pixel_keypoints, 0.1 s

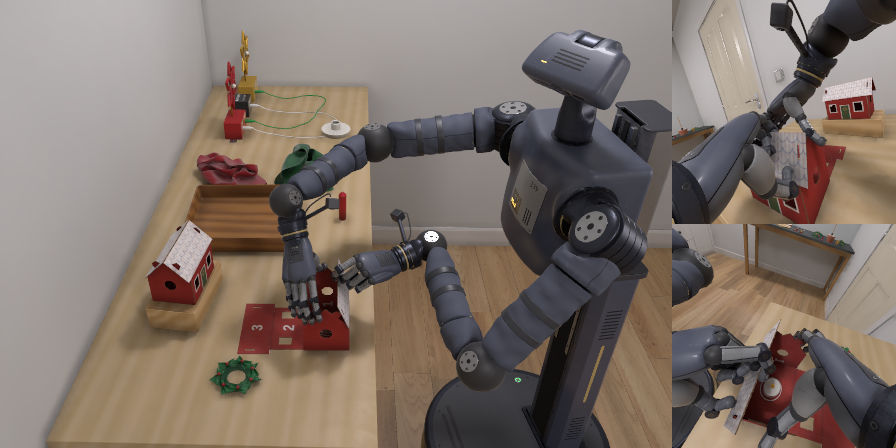R -29 156 1378, 38 74 55, -9 63 -77, 96, tips 14 -34 108, 22 129 108, 4 129 109, -12 124 110, -29 120 89. L 7 131 1400, -73 57 37, 54 16 83, 27, tips 16 -18 106, 16 -76 107, 6 -43 75, -10 -40 66, -21 -39 60. Base. Camera 1022, -1 -82 -58

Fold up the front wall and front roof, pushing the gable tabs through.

R463547501489578501483634501t501501501i499498501m500499500r500500500l500500500 L541541500507586501494584497t501501500i500500500m500500500r500500500l500500500 B500500500
